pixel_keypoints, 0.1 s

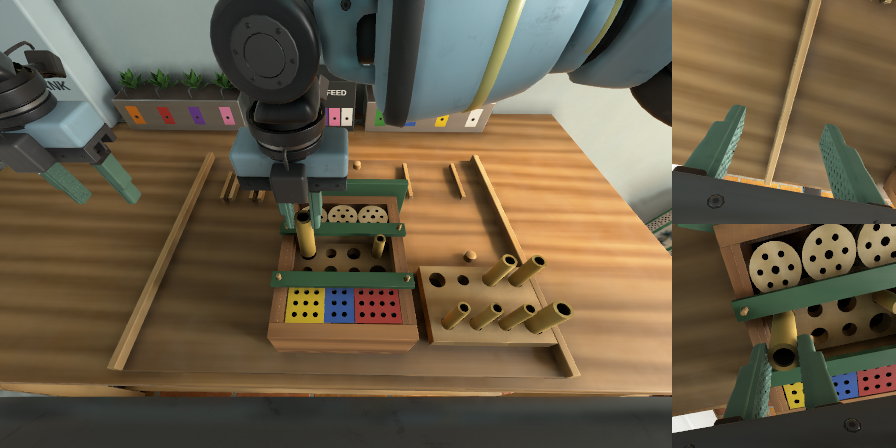R -44 -9 357, 0 60 80, 100 1 -1, 23. L -319 -42 372, 1 60 80, 100 0 -1, 61. Base. Head 0 53. Camera 436, 0 -60 -80

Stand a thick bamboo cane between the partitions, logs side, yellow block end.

R454379507459492505474492505 L188332500 B500500500
